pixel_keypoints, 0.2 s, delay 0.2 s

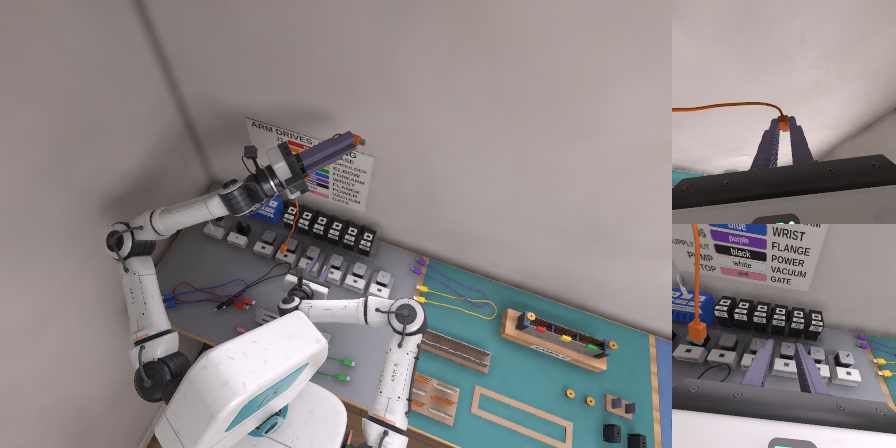R -47 132 1198, 27 -37 89, 94 31 -16, 38. L 27 -172 787, 89 -46 6, -15 -43 -89, 17. Base. Camera 1274, 3 -51 -86

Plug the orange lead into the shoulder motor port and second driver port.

R472588500 L461415500511373510513381490 B500500500
